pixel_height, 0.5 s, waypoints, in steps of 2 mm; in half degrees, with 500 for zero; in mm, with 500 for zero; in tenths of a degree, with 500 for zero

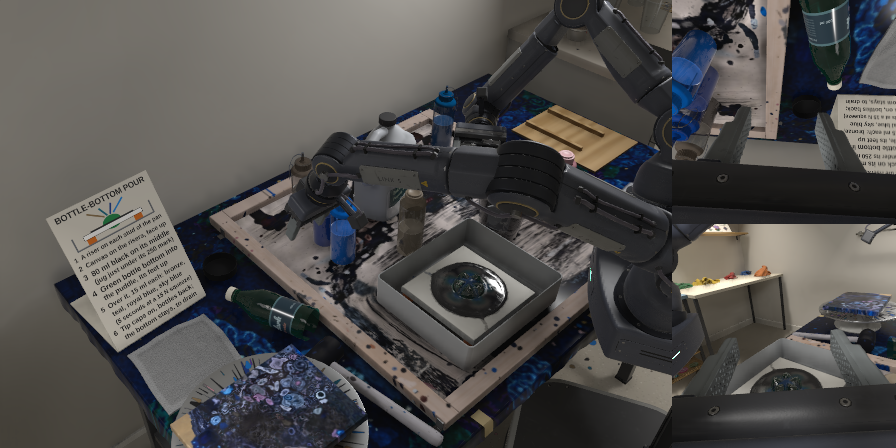R 302 825 1182, -19 0 -98, -98 0 19, 82. L -59 834 985, -28 91 31, -75 0 -66, 58. Base. Camera 1854, 0 64 76, 100 0 0

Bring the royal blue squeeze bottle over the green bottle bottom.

R477162515500500500500 L304225510500500500500 B501636347
